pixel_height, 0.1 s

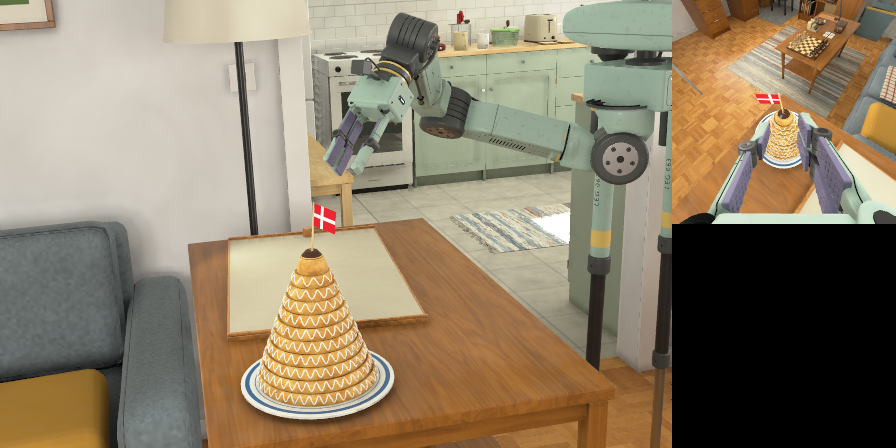R 6 269 1218, -47 70 -53, -75 0 66, 35. Base. Camera 614, -1 29 96, 100 5 0

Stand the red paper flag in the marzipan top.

done
